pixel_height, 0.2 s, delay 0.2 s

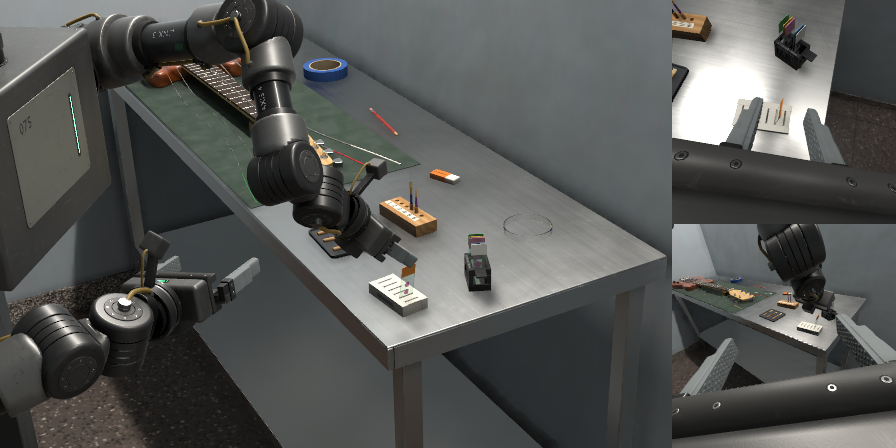R -199 702 1261, 41 11 90, 91 -15 -40, 110. L 53 840 1536, 55 70 46, 51 15 -85, 46. Camera 959, -2 46 89, 100 5 0

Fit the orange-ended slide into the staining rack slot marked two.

R210266258500500500500 L398252112501497501500
